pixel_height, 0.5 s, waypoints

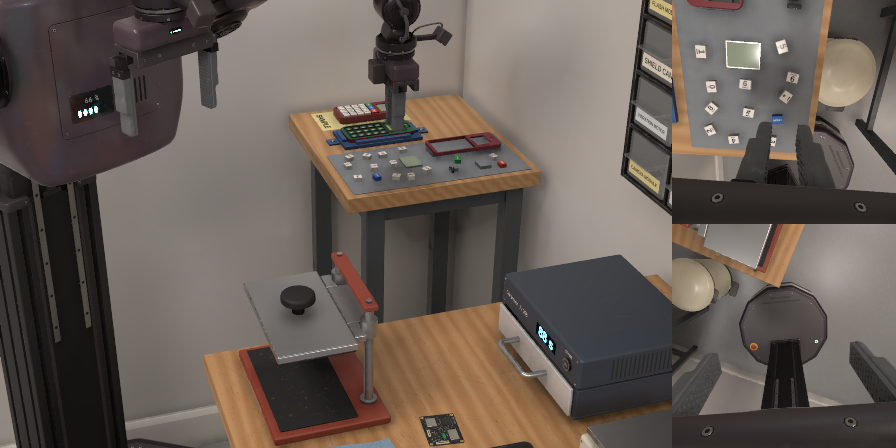R -207 523 1267, 0 100 0, -71 0 -71, 110. L 96 767 1806, 0 100 0, 28 0 -96, 20. Base. Camera 880, 0 47 88, 100 1 0

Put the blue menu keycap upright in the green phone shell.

R169110357500500500500 L376169020500489500500 B500500500
